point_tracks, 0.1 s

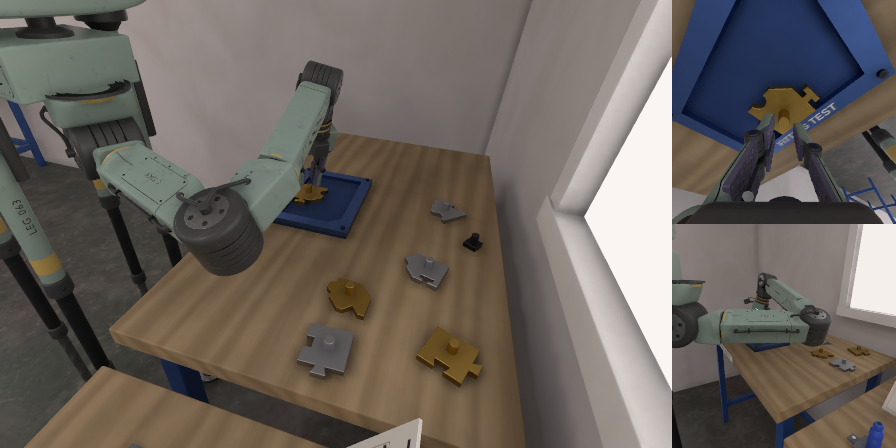R -67 -116 856, -17 62 77, -90 22 -37, 24. Base. Camera 461, 5 -82 -57
0: (313.2, 135.8, 0.764)
1: (315.6, 174.1, 0.864)
2: (299.0, 177.2, 0.848)
base: (0.000, 0.000, 0.000)

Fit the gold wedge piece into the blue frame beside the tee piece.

0: (313.3, 127.0, 0.740)
1: (316.7, 167.5, 0.840)
2: (299.3, 170.1, 0.826)
